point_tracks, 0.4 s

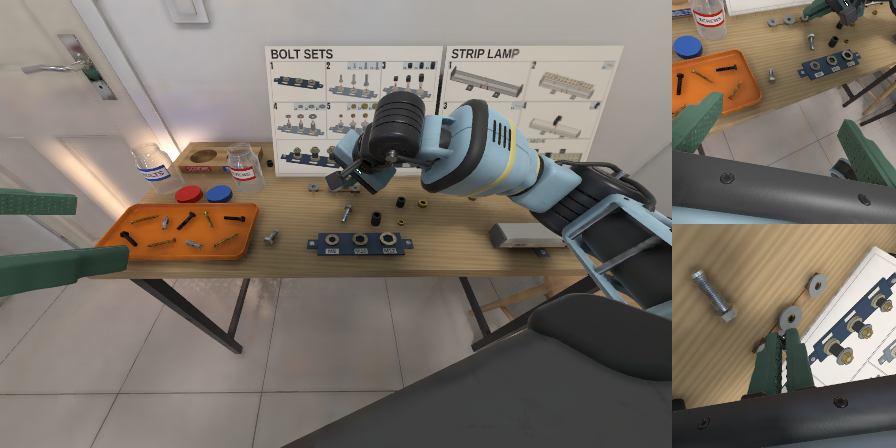R 21 -97 505, -30 16 94, -76 -64 -14, 6. L -230 4 201, 45 -3 89, 82 40 -40, 110. Base. Head -20 48. Camera 1177, 0 -67 -74
0: (367.5, 156.9, 0.392)
1: (348.7, 184.0, 0.506)
2: (339.9, 176.2, 0.503)
10: (-342.6, 242.8, 0.094)
11: (108.6, 261.8, 0.175)
12: (55.0, 201.5, 0.227)
base: (0.000, 0.000, 0.000)
head: (-0.349, 0.839)

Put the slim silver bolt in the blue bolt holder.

0: (400.5, 151.1, 0.380)
1: (358.2, 185.9, 0.474)
2: (353.4, 174.5, 0.475)
10: (-342.1, 242.6, 0.094)
11: (108.7, 261.8, 0.175)
12: (55.0, 201.5, 0.227)
